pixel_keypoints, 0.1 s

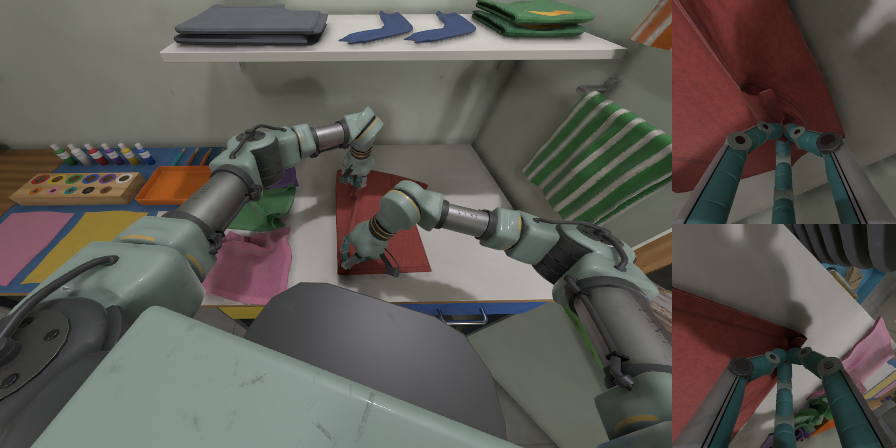R 33 98 599, -42 56 71, -91 -23 -35, 2, tips 0 -6 147, 8 7 148, -9 6 147. L 69 -145 775, -1 40 92, -100 -8 3, 1, tips 0 8 147, 8 -5 147, -7 -5 148. Base. Head 18 52. Camera 1313, 0 -61 -79

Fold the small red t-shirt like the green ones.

R535518500519555506504551493t500523485i474482478m528483478 L522402502512436502525436501t500477485i471516478m530518476 B500500500 E499500
